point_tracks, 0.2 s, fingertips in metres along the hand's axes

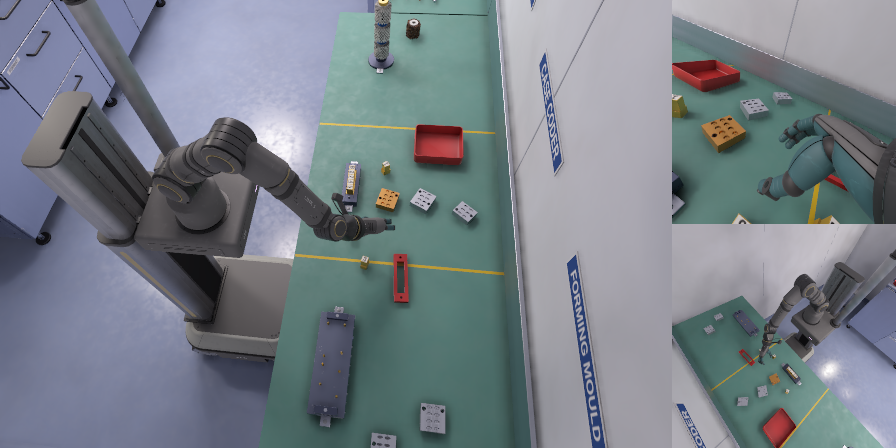R 107 2 1213, 8 3 100, 100 3 -8, 55, tips 12 6 104, 20 73 105, 5 73 105. Base. Camera 1142, -6 -48 -87
0: (373.9, 222.5, 1.093)
1: (360.2, 223.3, 1.216)
2: (387.2, 224.1, 1.209)
3 thumb: (0.012, 0.006, 0.104)
4 index: (0.020, 0.073, 0.105)
5 middle: (0.005, 0.073, 0.105)
base: (0.000, 0.000, 0.000)

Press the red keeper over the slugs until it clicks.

0: (389.3, 235.6, 1.063)
1: (373.4, 245.6, 1.182)
2: (401.1, 246.3, 1.176)
3 thumb: (0.013, 0.006, 0.104)
